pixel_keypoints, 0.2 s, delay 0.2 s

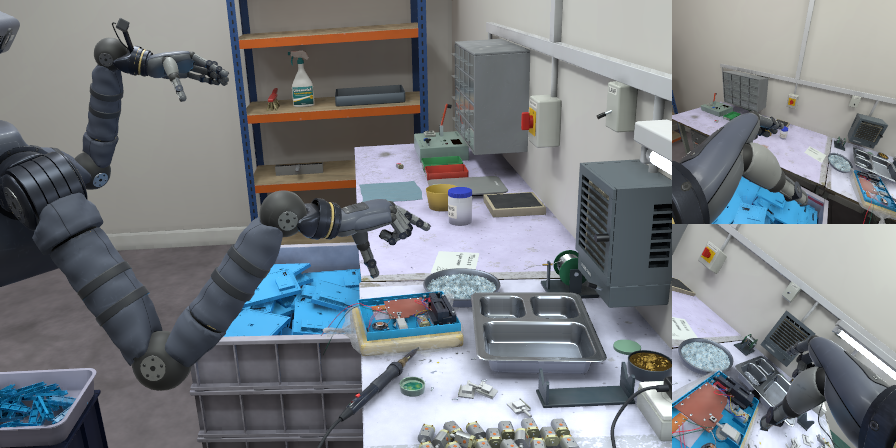R 108 41 1172, 60 68 42, 74 -67 1, 72, tips 15 -13 123, 15 105 124, 6 44 74, -10 40 66, -22 39 59. L -296 -310 1535, 68 69 -25, -70 52 -48, 96, tips 15 12 123, 21 -106 124, 4 -106 125, -13 -107 122, -28 -104 102. Camera 1369, -7 -94 -33

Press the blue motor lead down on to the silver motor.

R517456497538555497578501498t500500500i500499500m500500499r500500500l500499499 L334242500
